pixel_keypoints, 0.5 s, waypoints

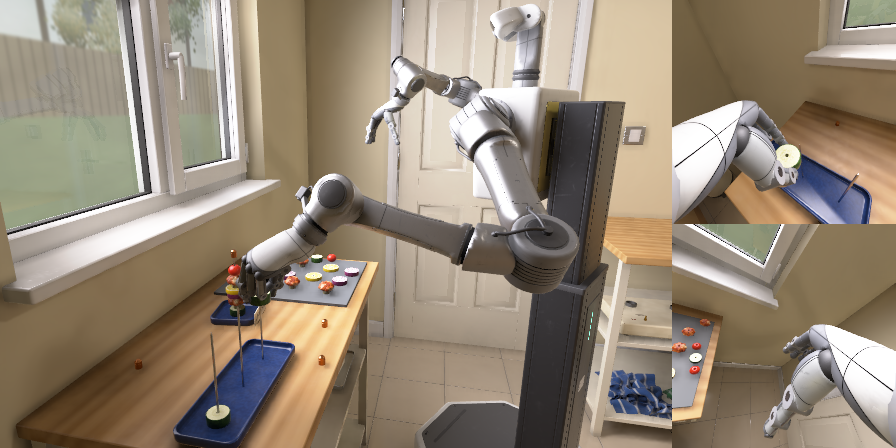R 165 -297 1541, 1 97 26, -73 -17 67, 104, tips 9 -10 133, 25 112 135, 7 113 135, -11 113 131. L -143 128 794, -26 80 55, 77 -17 62, 21, tips 14 -23 134, 17 -72 136, 7 -49 67, -11 -46 60. Base. Camera 536, -1 -97 -26

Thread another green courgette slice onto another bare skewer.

R545323500 L429528502424599496411605508t501488498i502511497m500500500r500501500 B500500500
